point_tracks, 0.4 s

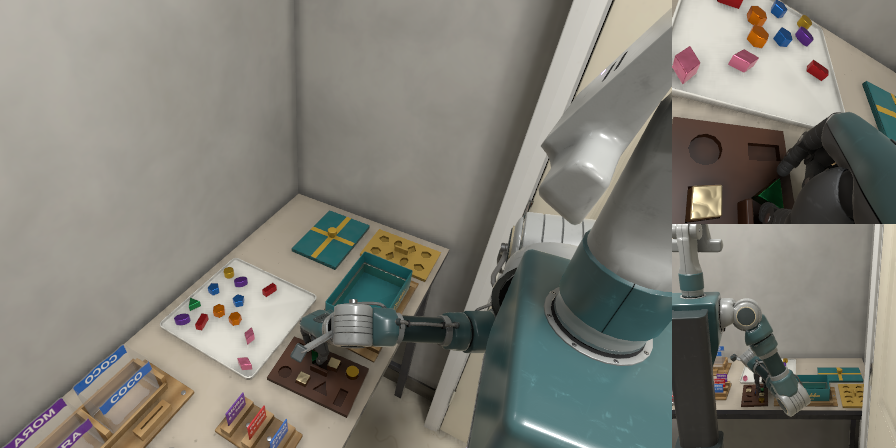R -47 281 926, -3 78 63, -56 -53 64, 17, tips 17 25 124, 16 69 126, 6 45 65, -10 42 58, -22 41 53. Base. Camera 1628, 4 -78 -63
0: (313.9, 315.6, 0.851)
1: (318.2, 356.7, 0.915)
2: (309.6, 344.6, 0.938)
3: (0.017, 0.025, 0.124)
4: (0.016, 0.069, 0.126)
5: (0.006, 0.045, 0.065)
6: (-0.010, 0.042, 0.058)
7: (-0.022, 0.041, 0.053)
base: (0.000, 0.000, 0.000)

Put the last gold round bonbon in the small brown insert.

0: (296.2, 287.9, 0.872)
1: (299.0, 332.8, 0.929)
2: (290.4, 318.0, 0.960)
3: (0.016, 0.019, 0.124)
4: (0.016, 0.075, 0.126)
5: (0.007, 0.044, 0.074)
6: (-0.010, 0.039, 0.063)
7: (-0.022, 0.040, 0.057)
